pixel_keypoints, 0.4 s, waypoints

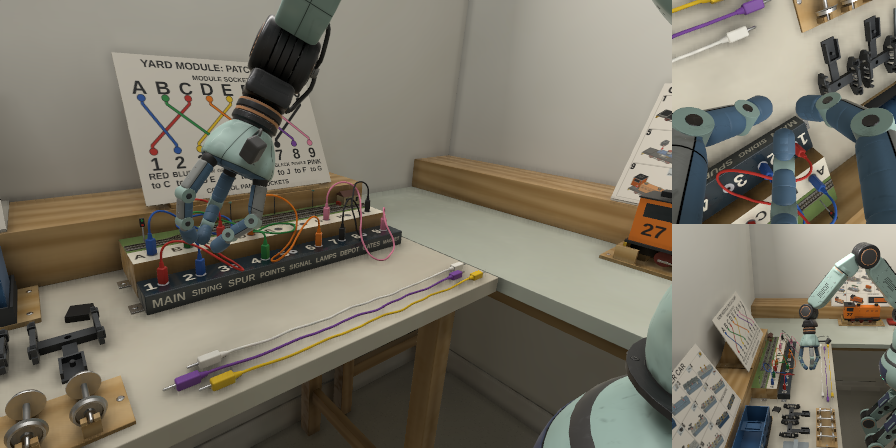R -165 15 497, -39 92 -3, -91 -39 13, 22, tips 0 -19 147, 16 9 146, -16 9 147. Base. Camera 326, 4 -94 -33

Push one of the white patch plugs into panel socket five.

R456494493419632466392602485t500500500i500500500m500500500
